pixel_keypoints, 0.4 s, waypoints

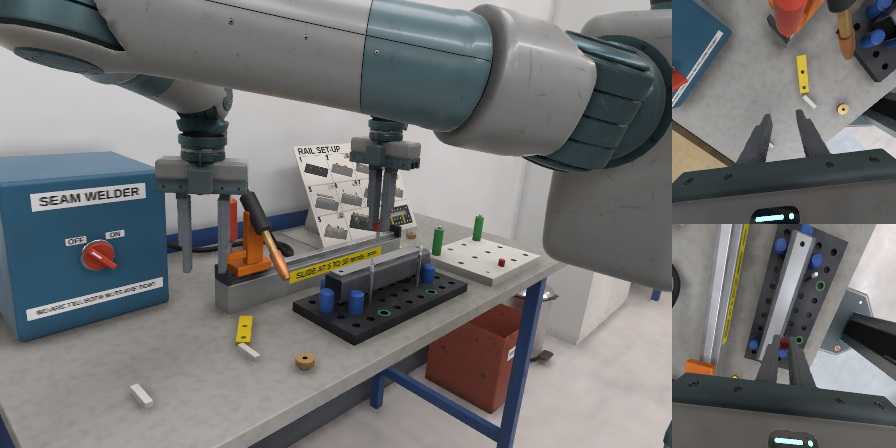R 85 0 951, -5 96 28, 81 20 -54, 14. L -207 63 757, -6 96 28, 99 2 13, 42. Base. Camera 444, 6 -96 -28

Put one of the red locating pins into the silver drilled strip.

R511429462503519460511523467 L368447500 B500500500
